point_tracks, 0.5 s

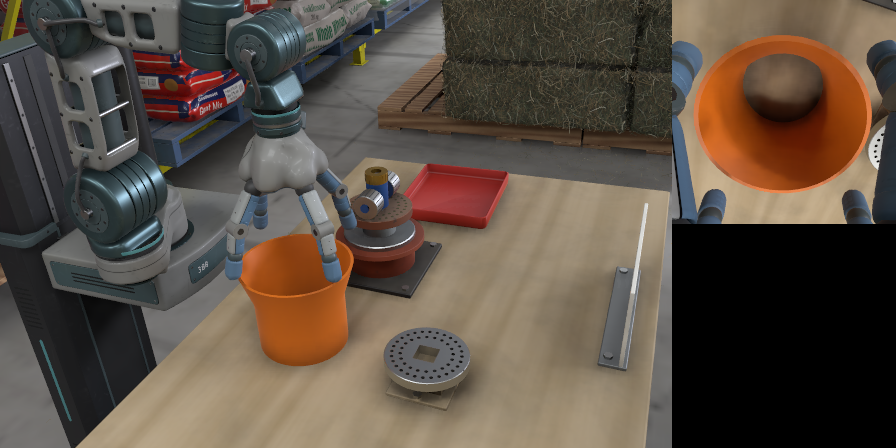R -56 24 891, 8 87 48, 58 35 -74, 160, tips 0 -89 158, 90 0 158, 0 90 158, -90 0 158. Base. Camera 605, -8 -87 -48
0: (281.4, 157.8, 0.833)
1: (258.8, 217.3, 0.958)
2: (331.4, 268.4, 0.825)
3: (0.000, -0.089, 0.158)
4: (0.090, 0.000, 0.158)
5: (0.000, 0.090, 0.158)
6: (-0.090, 0.000, 0.158)
base: (0.000, 0.000, 0.000)

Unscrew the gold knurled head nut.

0: (317.9, 106.0, 0.873)
1: (333.2, 168.2, 0.990)
2: (318.3, 212.4, 0.872)
3: (0.000, -0.067, 0.158)
4: (0.068, 0.000, 0.158)
5: (0.000, 0.067, 0.157)
6: (-0.069, 0.000, 0.158)
